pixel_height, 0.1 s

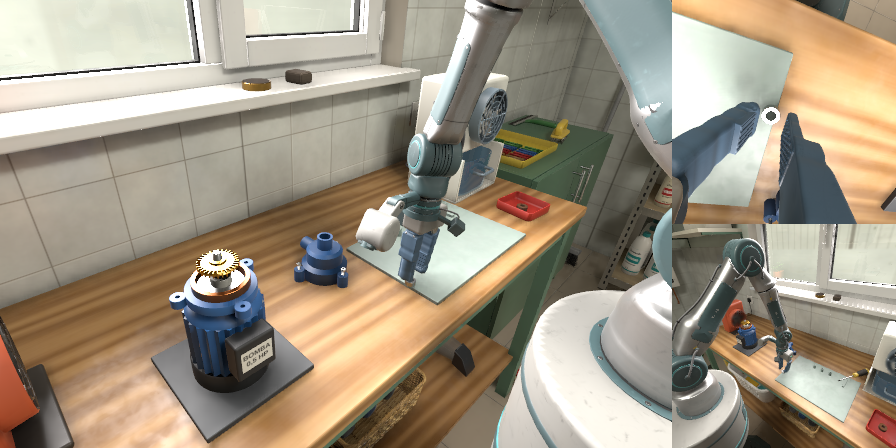R 161 495 662, -8 99 -8, -72 -11 -68, 28. Base. Camera 539, 2 50 86, 100 -3 0

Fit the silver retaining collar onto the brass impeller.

R406278027500500500500 B500500500
